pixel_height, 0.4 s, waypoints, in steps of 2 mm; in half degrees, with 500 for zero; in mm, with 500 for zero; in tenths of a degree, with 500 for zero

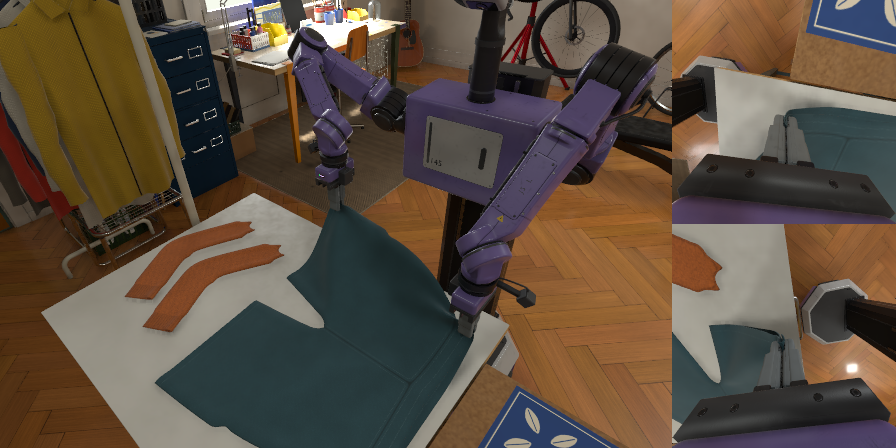R -29 622 907, 0 100 -1, 66 0 75, 6. L 232 694 550, 1 100 0, -67 1 -74, 6. Base. Camera 1567, -3 60 80, 100 5 0

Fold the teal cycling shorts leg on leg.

R339183498500500500499 L477305452500500500501 B500500500
